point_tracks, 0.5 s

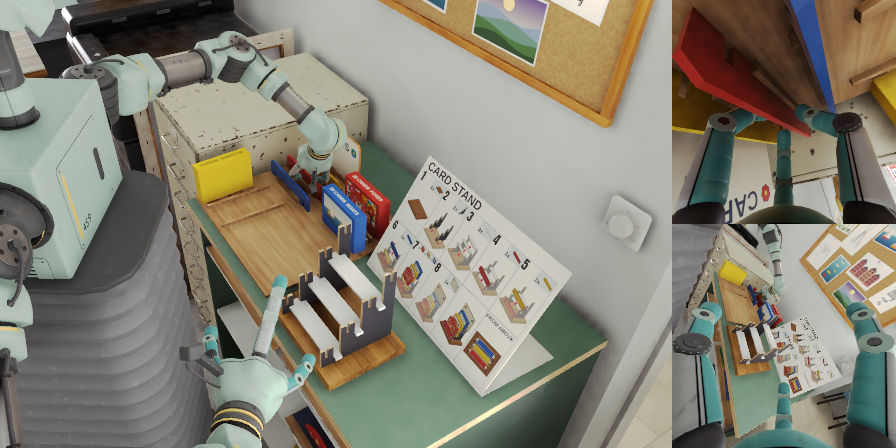R -96 143 839, 10 -55 83, 97 -14 -21, 142, tips 0 -82 147, 71 41 147, -71 41 147. L -78 -138 1660, -24 31 92, -87 35 -34, 30, tips 0 23 147, 20 -12 146, -20 -12 147. Base. Camera 1017, 1 -77 -64
0: (245.4, 396.0, 0.740)
1: (210.5, 333.4, 0.857)
2: (322.0, 321.1, 0.822)
3: (0.000, -0.082, 0.147)
4: (0.071, 0.041, 0.147)
5: (-0.071, 0.041, 0.147)
10: (315.4, 154.0, 1.549)
11: (297.8, 175.2, 1.651)
12: (314.3, 169.1, 1.668)
13: (0.000, 0.023, 0.147)
14: (0.020, -0.012, 0.146)
15: (-0.020, -0.012, 0.147)
base: (0.000, 0.000, 0.000)

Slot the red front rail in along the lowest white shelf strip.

0: (245.4, 395.9, 0.740)
1: (210.5, 333.3, 0.857)
2: (322.0, 321.0, 0.822)
10: (315.3, 154.0, 1.549)
11: (301.2, 174.0, 1.655)
12: (311.0, 170.3, 1.665)
13: (0.000, 0.011, 0.147)
14: (0.013, -0.007, 0.147)
15: (-0.011, -0.006, 0.147)
